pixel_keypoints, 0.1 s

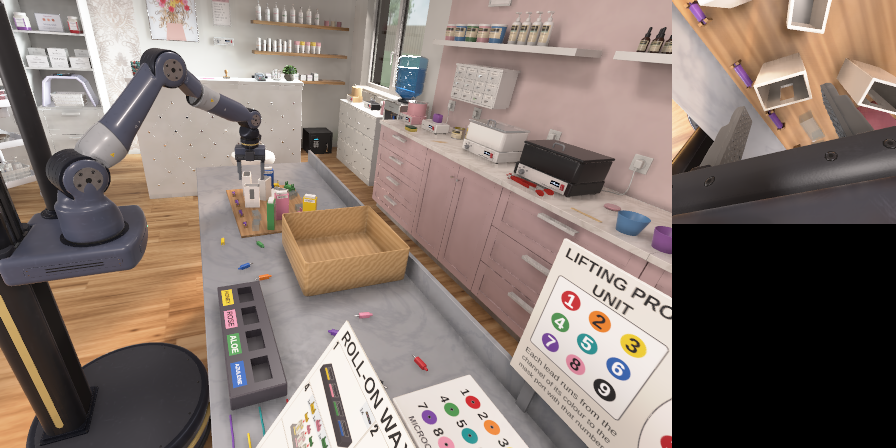R -332 -186 1376, -7 88 47, 98 -1 17, 72. Base. Camera 645, 7 -88 -47

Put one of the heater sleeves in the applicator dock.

R414389505 B500500500
